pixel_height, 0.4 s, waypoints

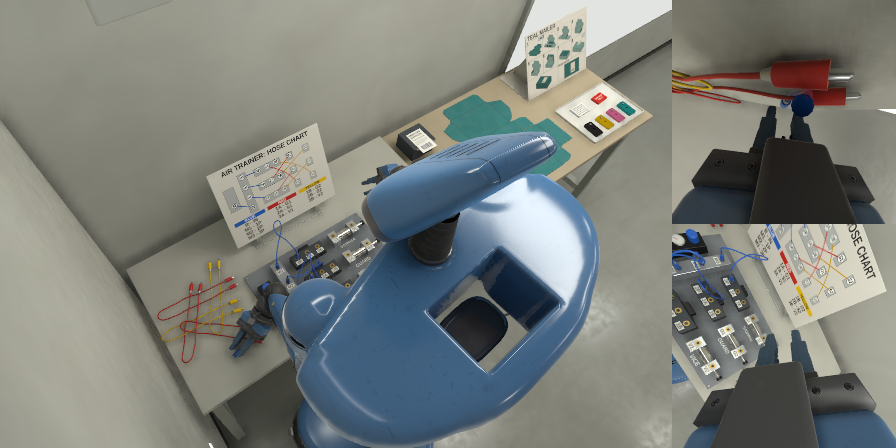R 147 1244 920, -62 74 27, -23 -50 84, 22. L -262 1553 490, -54 55 -64, 76 0 -65, 23. Base. Camera 1586, 3 85 53, 100 -4 0

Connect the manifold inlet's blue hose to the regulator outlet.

R367187342 L237350018500500501500 B500500500
